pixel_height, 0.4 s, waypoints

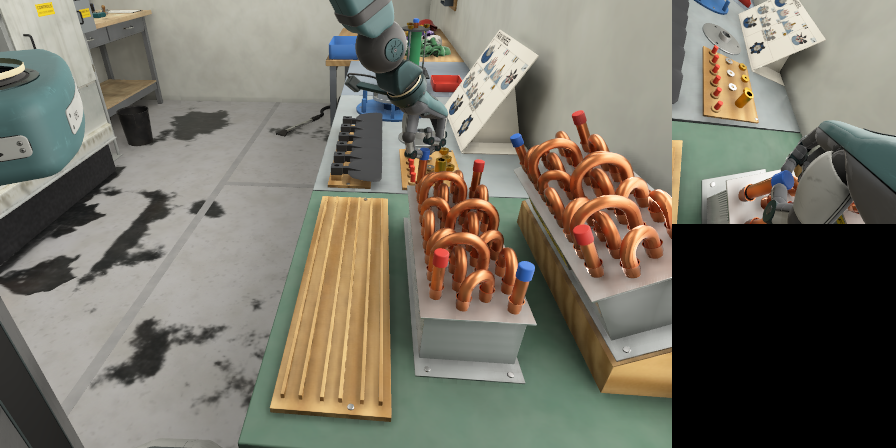R 163 327 746, 7 99 -9, 81 0 58, 6, tips 18 32 107, 18 61 108, 6 45 65. Base. Camera 468, 0 53 85, 100 1 0

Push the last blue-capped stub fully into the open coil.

R424161135500500500494t500503499i501494497m500500499 B500500500
